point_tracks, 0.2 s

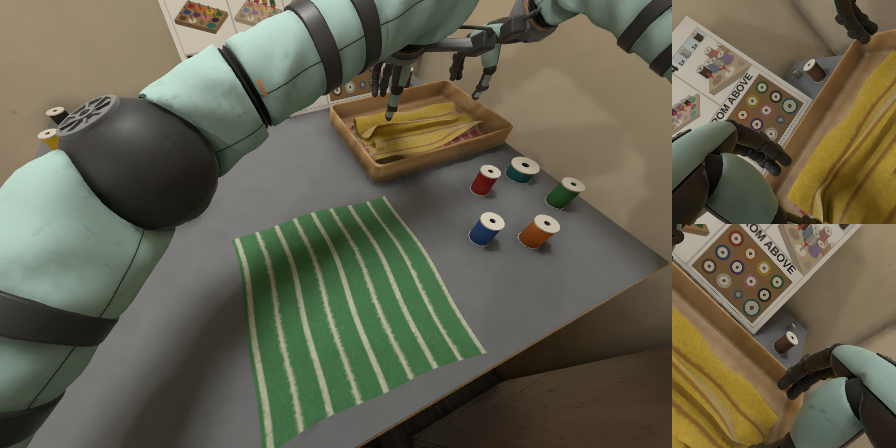R 238 -257 470, -2 55 84, -31 -80 52, 53, tips 13 7 104, 18 73 105, 4 73 105. L 83 -207 433, -2 53 84, 13 84 -53, 51, tips 13 -8 105, 18 -72 106, 3 -72 105. Base. Head 0 28. Camera 315, 0 -60 -80
0: (502.3, -1.3, 0.370)
1: (477.1, 93.3, 0.451)
2: (454.3, 72.5, 0.489)
3: (0.013, 0.007, 0.104)
4: (0.018, 0.073, 0.105)
5: (0.004, 0.073, 0.105)
10: (400.9, 13.1, 0.332)
11: (389.0, 113.3, 0.415)
12: (379.4, 88.3, 0.452)
13: (0.013, -0.008, 0.105)
14: (0.018, -0.072, 0.106)
15: (0.003, -0.072, 0.105)
base: (0.000, 0.000, 0.000)
head: (0.000, 0.489)

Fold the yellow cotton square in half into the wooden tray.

0: (486.4, 11.8, 0.392)
1: (465.3, 99.4, 0.471)
2: (447.8, 82.7, 0.508)
3: (0.013, 0.011, 0.105)
4: (0.018, 0.070, 0.105)
5: (0.004, 0.071, 0.105)
10: (395.3, 25.1, 0.357)
11: (385.1, 117.9, 0.436)
12: (379.1, 96.8, 0.475)
13: (0.013, -0.015, 0.104)
14: (0.018, -0.068, 0.105)
15: (0.003, -0.069, 0.105)
